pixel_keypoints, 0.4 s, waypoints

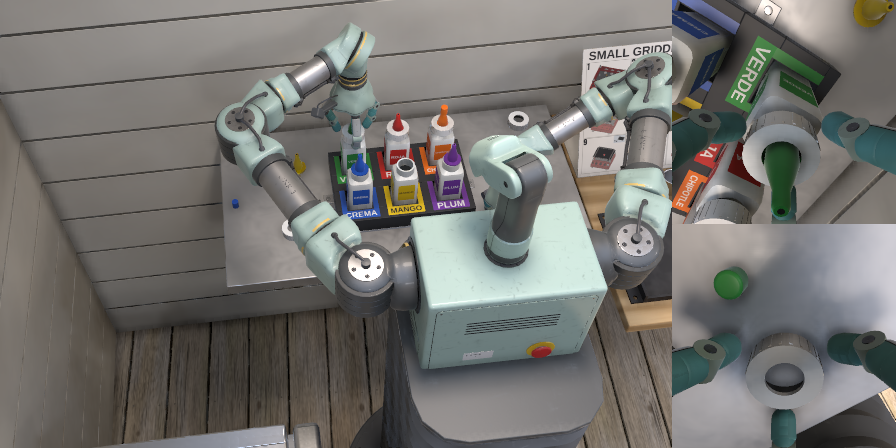R 358 6 1806, 2 58 81, 51 69 -51, 62, tips 0 -39 147, 34 20 146, -34 19 146. L 36 -200 1791, 2 58 81, -93 -29 24, 55, tips 0 36 146, 31 -18 146, -31 -18 146. Base. Camera 1497, -2 -58 -81

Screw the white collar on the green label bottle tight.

R671452500651481501676524499t500501500i500500500m500500500 L515300500502353499530366500t500496500i497502500m504502500 B500500500
